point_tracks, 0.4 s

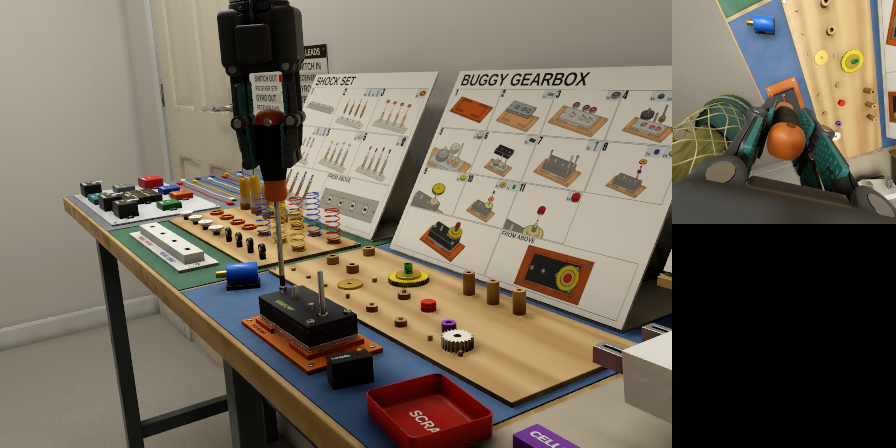R -71 -82 744, 6 97 24, 99 -3 -14, 30. Camera 291, -6 -97 -24
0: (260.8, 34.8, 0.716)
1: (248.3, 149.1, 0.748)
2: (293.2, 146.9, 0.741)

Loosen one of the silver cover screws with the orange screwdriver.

0: (259.4, 28.2, 0.714)
1: (253.1, 142.1, 0.751)
2: (285.5, 141.9, 0.733)
